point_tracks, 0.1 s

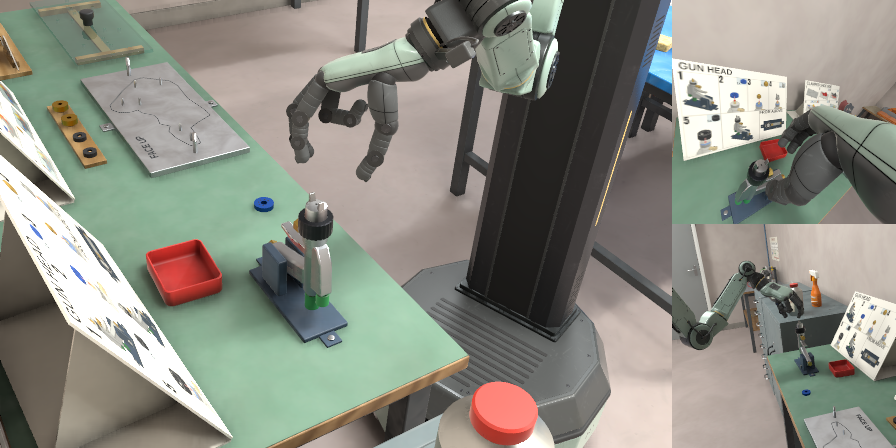R -1 -83 951, -25 89 38, -94 -32 12, 58, tips 19 17 149, 31 94 150, 8 95 150, -13 48 79. Base. Camera 747, 5 -80 -60
0: (359.8, 61.5, 0.906)
1: (364.3, 165.7, 0.946)
2: (304.6, 146.3, 0.956)
3: (0.019, 0.017, 0.149)
4: (0.031, 0.094, 0.150)
5: (0.008, 0.095, 0.150)
6: (-0.013, 0.048, 0.079)
base: (0.000, 0.000, 0.000)

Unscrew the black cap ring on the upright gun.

0: (341.7, 74.9, 0.887)
1: (356.2, 176.8, 0.938)
2: (296.2, 159.5, 0.954)
4: (0.031, 0.095, 0.150)
5: (0.008, 0.094, 0.150)
6: (-0.013, 0.048, 0.080)
